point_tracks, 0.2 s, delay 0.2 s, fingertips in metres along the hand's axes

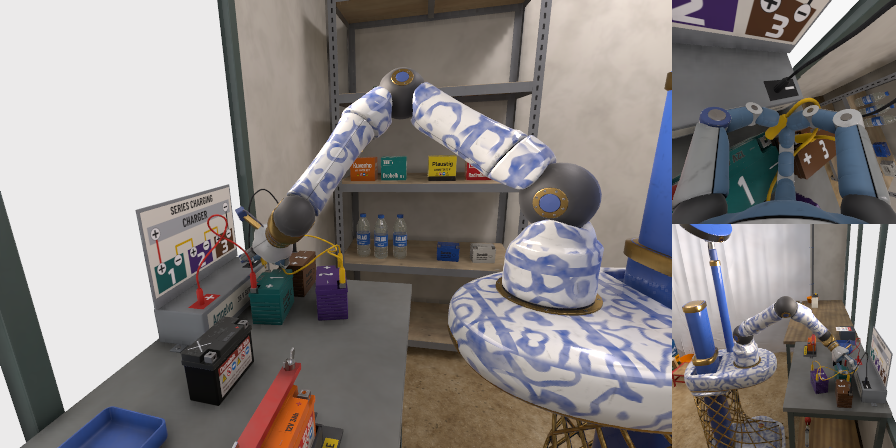R -177 75 824, -41 36 84, 81 -28 51, 7, tips 0 -15 132, 8 7 130, -6 7 131. Base. Camera 393, -4 -97 -26
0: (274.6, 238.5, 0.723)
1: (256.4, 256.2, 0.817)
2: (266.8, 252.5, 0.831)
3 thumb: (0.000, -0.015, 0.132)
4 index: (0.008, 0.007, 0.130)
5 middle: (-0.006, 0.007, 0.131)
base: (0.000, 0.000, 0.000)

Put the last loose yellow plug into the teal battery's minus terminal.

0: (276.1, 242.3, 0.727)
1: (259.2, 259.0, 0.822)
2: (266.9, 256.2, 0.833)
3 thumb: (0.000, -0.003, 0.125)
4 index: (-0.003, -0.002, 0.121)
5 middle: (0.004, -0.002, 0.121)
